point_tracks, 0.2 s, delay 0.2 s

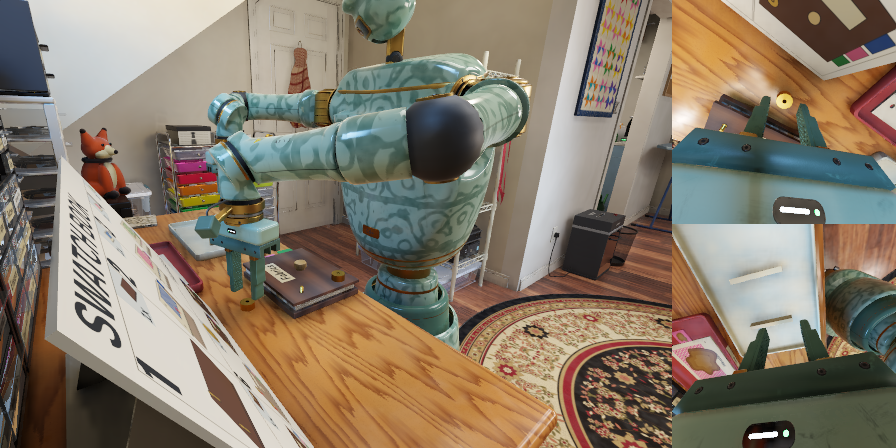R -263 -65 862, -2 95 31, 79 -17 59, 44. L -150 107 564, -3 95 30, -86 -18 48, 38. Base. Camera 317, 2 -95 -31
0: (229.7, 150.5, 0.825)
1: (220.8, 199.5, 0.843)
2: (244.8, 196.4, 0.881)
10: (242.1, 218.1, 0.528)
11: (233.6, 281.7, 0.578)
12: (258.6, 291.1, 0.550)
base: (0.000, 0.000, 0.000)

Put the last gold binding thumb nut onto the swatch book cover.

0: (229.7, 150.5, 0.825)
1: (220.8, 199.6, 0.843)
2: (244.8, 196.4, 0.881)
10: (242.5, 224.3, 0.531)
11: (233.9, 287.0, 0.581)
12: (258.8, 296.6, 0.553)
